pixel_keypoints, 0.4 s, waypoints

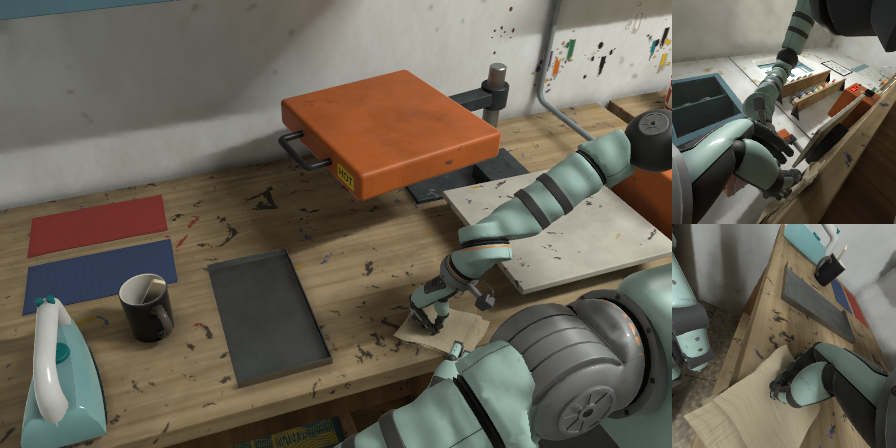R 167 182 1097, 18 80 57, -96 2 27, 0, tips 11 34 105, 18 39 104, 4 41 104. L 199 226 1007, 37 -8 92, -22 96 17, 18, tips 12 -24 104, 18 -55 106, 4 -55 105. Camera 832, -1 -79 -61

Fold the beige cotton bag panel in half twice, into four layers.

R590582494t502509497i499496498m500499499 L620726518628707518636676517t500500500i500500500m500500500
